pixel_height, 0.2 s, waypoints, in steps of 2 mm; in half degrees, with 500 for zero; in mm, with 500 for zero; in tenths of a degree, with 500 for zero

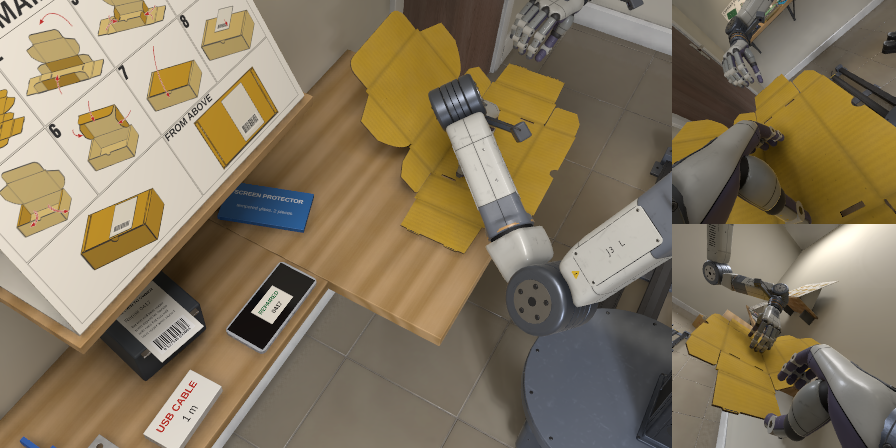R 383 940 1145, -46 79 -42, -58 -62 -54, 47, tips 15 12 124, 21 72 125, 4 76 125, -12 75 122, -27 77 109. L 245 966 912, -1 100 2, -51 2 -86, 96, tips 15 11 123, 21 -104 125, 4 -104 125, -13 -105 122, -28 -102 104. Base. Camera 1809, 0 79 61, 100 0 0

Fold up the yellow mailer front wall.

R552058442495505504487t500511500i500498500m500495500r500495500l500495500 L471152416499500499499t500500500i500501500m500500500l500498500 B500500500
